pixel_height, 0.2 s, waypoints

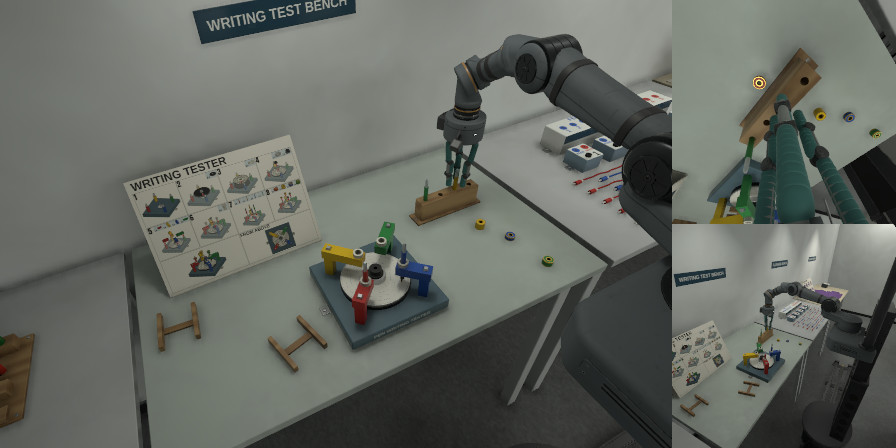R 295 686 939, 0 100 0, 96 0 29, 28. Base. Camera 786, -4 66 75, 100 7 0

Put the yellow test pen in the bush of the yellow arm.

R455179100500500500500 B500500500
